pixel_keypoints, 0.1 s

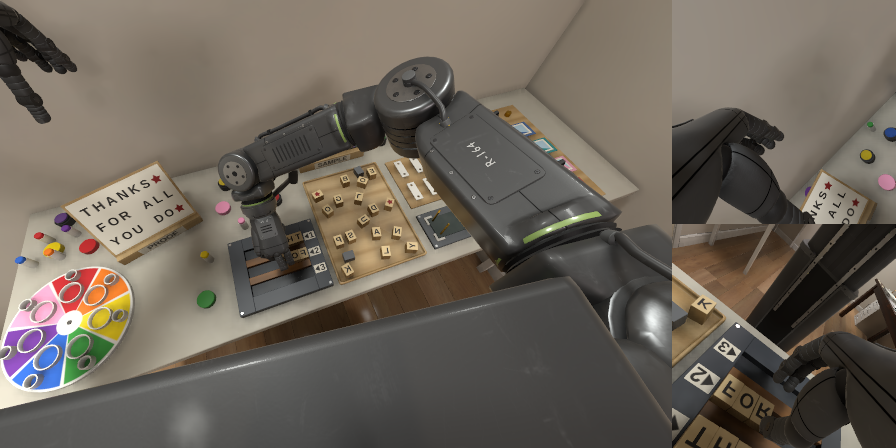R -111 62 563, 4 47 88, 30 83 -46, 31, tips 11 18 104, 20 62 106, 5 62 106, -9 35 49, -18 34 45. L -345 -167 314, 0 48 88, 22 86 -47, 81, tips 13 10 103, 18 -89 104, 3 -90 105, -11 -90 102, -24 -88 86. Base. Head -13 61. Camera 590, 0 -48 -88

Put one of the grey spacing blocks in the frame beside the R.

R444496477456519484457556476t501500500i500500500m500500500r500499503l500500503 L108113500205335500229260500 B500500500
